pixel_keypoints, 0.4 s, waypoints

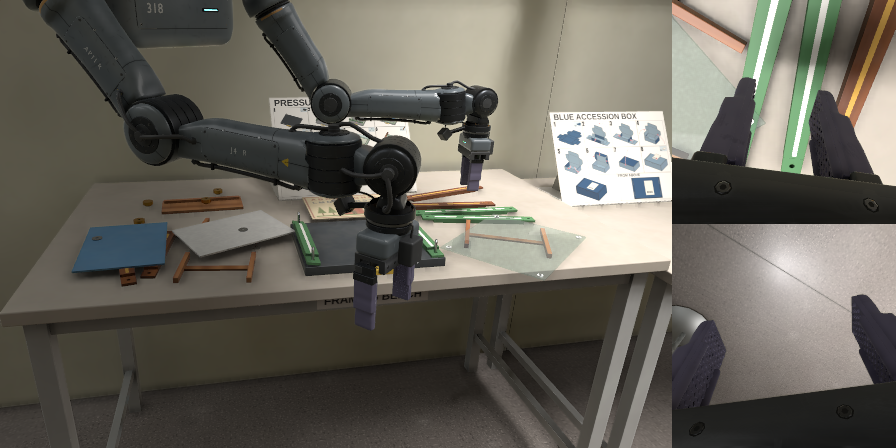R 71 117 761, -2 93 37, 58 -29 76, 94. L 345 -105 1343, -2 93 36, -11 -36 92, 41. Base. Camera 485, 3 -93 -37

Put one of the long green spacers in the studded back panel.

R552505499 L637366520626429519636438520 B500500500
